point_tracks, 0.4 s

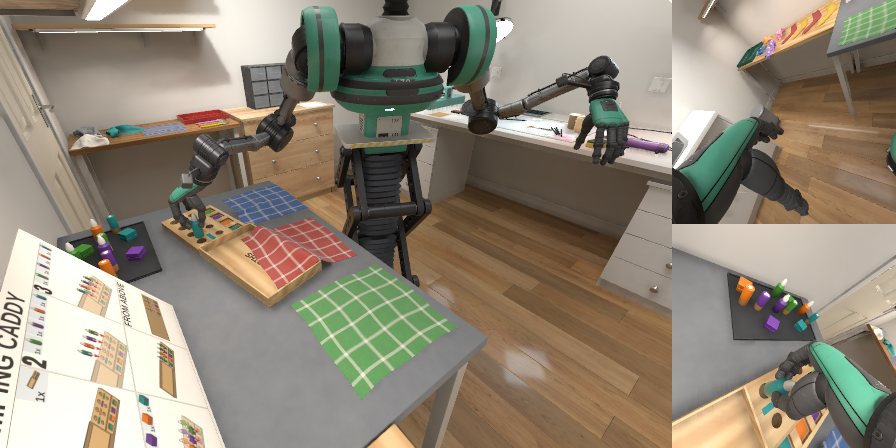R -382 -2 841, 8 82 57, -99 1 12, 18, tips 15 29 124, 23 60 125, 6 63 125, -10 43 56, -22 42 51. L 692 -197 856, 2 85 52, 17 -52 84, 96, tips 15 12 123, 21 -106 124, 4 -106 125, -13 -107 122, -28 -104 102. Base. Camera 512, -2 -85 -52
0: (177.0, 182.8, 0.772)
1: (200.0, 222.3, 0.838)
2: (186.9, 222.4, 0.843)
3: (0.015, 0.029, 0.124)
4: (0.023, 0.060, 0.125)
5: (0.006, 0.063, 0.125)
6: (-0.010, 0.043, 0.056)
7: (-0.022, 0.042, 0.051)
10: (605.9, 105.6, 0.794)
11: (576.5, 144.9, 0.905)
12: (598.2, 158.6, 0.808)
13: (0.015, 0.012, 0.123)
14: (0.021, -0.106, 0.124)
15: (0.004, -0.106, 0.125)
16: (-0.013, -0.107, 0.122)
17: (-0.028, -0.104, 0.102)
base: (0.000, 0.000, 0.000)

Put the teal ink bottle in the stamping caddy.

0: (177.8, 185.1, 0.776)
1: (198.1, 224.3, 0.843)
2: (190.2, 224.4, 0.846)
3: (0.016, 0.044, 0.119)
4: (0.022, 0.053, 0.123)
5: (0.006, 0.054, 0.122)
6: (-0.010, 0.042, 0.056)
7: (-0.021, 0.042, 0.051)
10: (605.9, 105.5, 0.793)
11: (576.6, 144.9, 0.905)
12: (598.3, 158.6, 0.807)
